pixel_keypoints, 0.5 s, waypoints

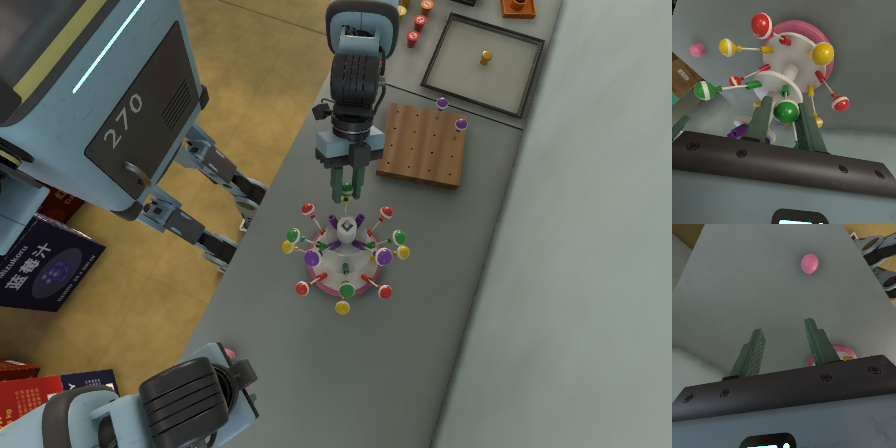R -150 245 553, 0 32 95, -55 -79 26, 50. L 19 -57 676, -5 80 60, 90 -22 38, 30. Base. Camera 1609, -1 -32 -95

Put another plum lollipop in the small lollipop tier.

R377749500 L515349485526438491494447481
